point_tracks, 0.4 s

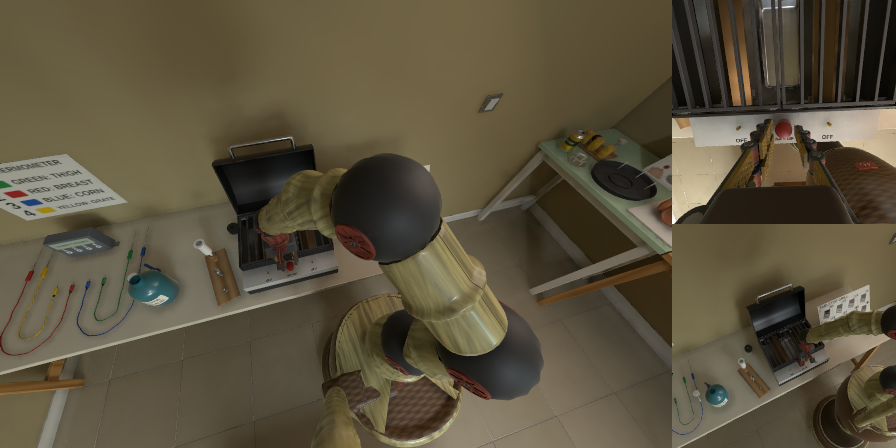R -173 141 819, -1 53 85, 97 -21 14, 34. Base. Camera 945, 0 -53 -85
0: (281.3, 246.9, 0.718)
1: (280.3, 263.1, 0.816)
2: (294.9, 259.7, 0.823)
base: (0.000, 0.000, 0.000)

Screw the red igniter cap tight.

0: (281.0, 246.9, 0.716)
1: (283.9, 268.1, 0.804)
2: (291.0, 255.4, 0.831)
